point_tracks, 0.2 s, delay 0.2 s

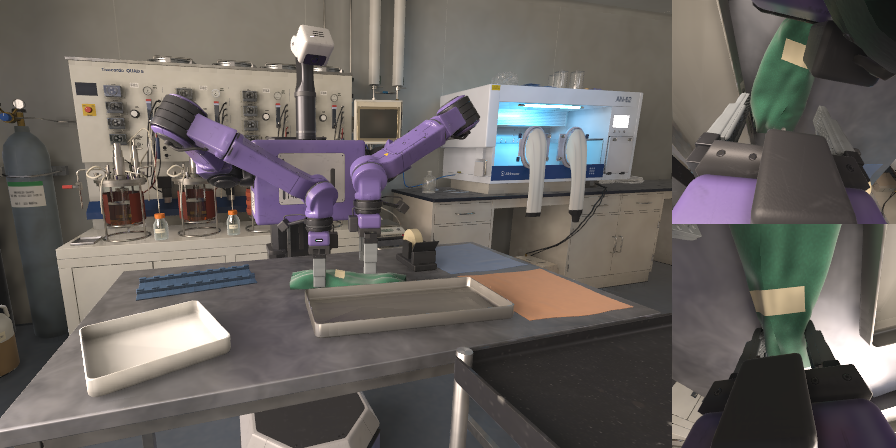R -41 133 910, 1 98 20, 5 20 -98, 55. L 77 92 890, 1 98 20, -4 -20 98, 93. Base. Camera 330, 0 -98 -20
0: (317.9, 229.4, 0.886)
1: (318.6, 271.4, 0.947)
2: (318.7, 281.8, 0.873)
10: (366.9, 212.3, 0.866)
11: (363.8, 254.2, 0.946)
12: (369.5, 268.1, 0.835)
base: (0.000, 0.000, 0.000)

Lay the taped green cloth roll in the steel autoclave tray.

0: (317.6, 228.9, 0.892)
1: (317.9, 270.9, 0.951)
2: (318.9, 280.5, 0.881)
10: (367.0, 212.1, 0.867)
11: (363.8, 254.0, 0.946)
12: (369.5, 268.0, 0.836)
